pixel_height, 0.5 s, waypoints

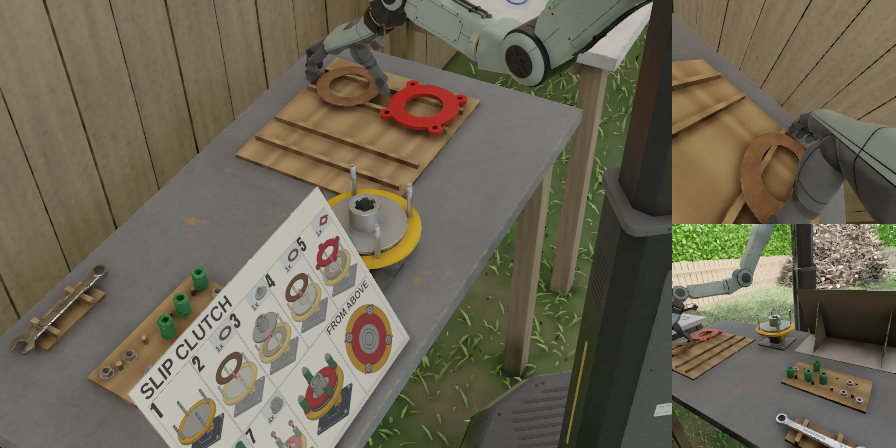R -47 1121 1596, 0 100 0, -89 0 45, 115, tips 19 -28 138, 27 141 139, 5 141 140, -16 142 135. Base. Camera 1149, -4 69 72, 100 6 0

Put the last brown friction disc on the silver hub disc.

R347086023500500500500t500513508i500488507m500486510r500490508 B500500500
